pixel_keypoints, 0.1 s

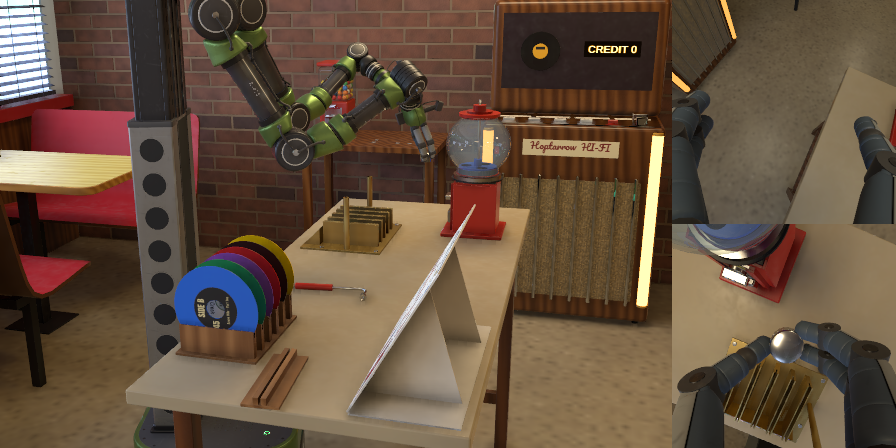R 243 -192 2186, 32 88 35, 19 30 -94, 20, tips 0 -18 144, 12 18 146, -12 19 146. L 248 -401 2671, 75 61 27, 11 28 -95, 126, tips 0 74 145, 12 -72 147, -12 -72 147. Base. Camera 690, -2 -96 -28

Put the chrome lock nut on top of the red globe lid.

R583296502594356498597359504t500512495i500490496m500488496 L547284500t500500500i500500500m500500500 B500500500
